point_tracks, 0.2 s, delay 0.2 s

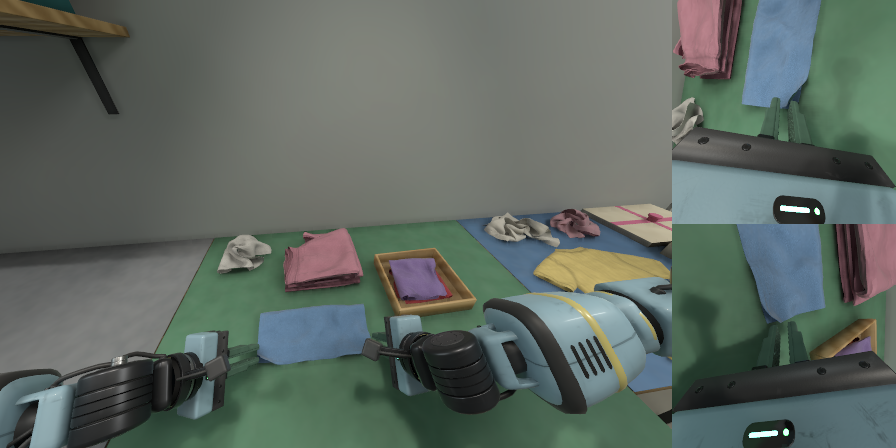R 91 248 472, -31 32 90, -7 -95 31, 13. L -170 261 449, 47 24 85, 7 95 -30, 13. Base. Head -6 34. Camera 501, 0 -83 -56
0: (414.0, 352.6, 0.364)
1: (379.5, 349.7, 0.467)
2: (377.4, 332.5, 0.477)
10: (189.0, 373.7, 0.347)
11: (250.0, 362.8, 0.444)
12: (250.7, 344.4, 0.454)
base: (0.000, 0.000, 0.000)
head: (-0.098, 0.600)

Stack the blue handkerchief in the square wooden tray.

0: (425.5, 341.2, 0.356)
1: (388.2, 341.7, 0.459)
2: (386.2, 324.2, 0.469)
10: (167.8, 368.1, 0.334)
11: (234.6, 359.2, 0.431)
12: (236.1, 340.3, 0.441)
